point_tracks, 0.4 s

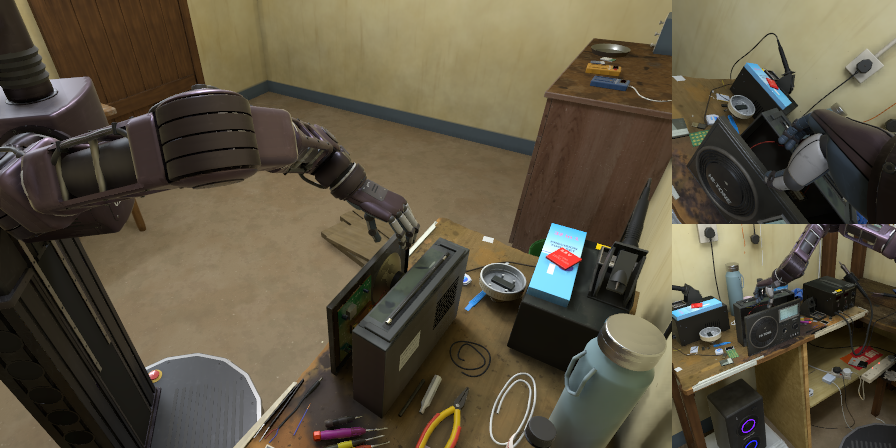R 97 22 734, 21 81 55, 92 2 -39, 39, tips 12 13 105, 17 65 106, 4 64 105, -10 64 102, -23 65 92. Camera 1422, -4 -80 -60
0: (381.1, 175.1, 0.668)
1: (375.0, 235.4, 0.745)
2: (408.6, 236.6, 0.722)
3: (0.012, 0.013, 0.105)
4: (0.017, 0.065, 0.106)
5: (0.004, 0.064, 0.105)
6: (-0.010, 0.064, 0.102)
7: (-0.023, 0.065, 0.092)

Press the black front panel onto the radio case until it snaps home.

0: (360.4, 183.5, 0.657)
1: (360.8, 244.4, 0.731)
2: (386.4, 247.2, 0.708)
3: (0.013, 0.016, 0.104)
4: (0.017, 0.063, 0.105)
5: (0.004, 0.063, 0.105)
6: (-0.010, 0.063, 0.102)
